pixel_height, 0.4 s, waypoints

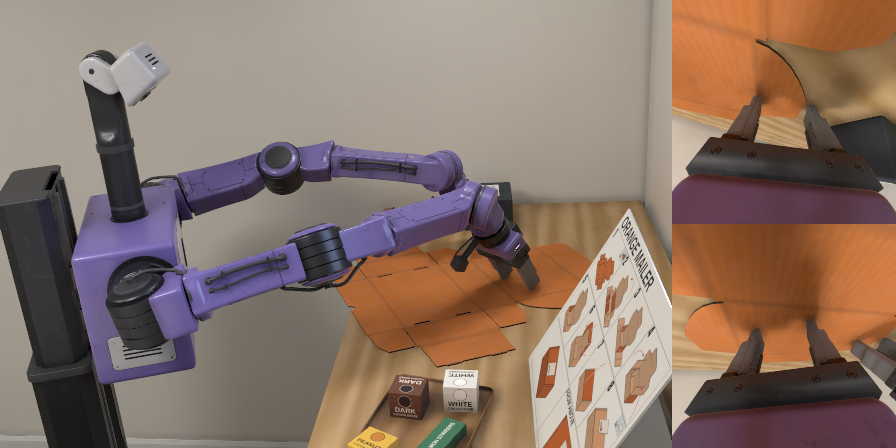R 290 722 1494, 41 86 30, -59 0 81, 60. L 278 722 1685, 55 83 9, -26 7 96, 60. Base. Camera 742, -3 36 93, 100 10 0

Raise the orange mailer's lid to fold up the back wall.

R517281006499500501501 L499241020500499500499 B500500501
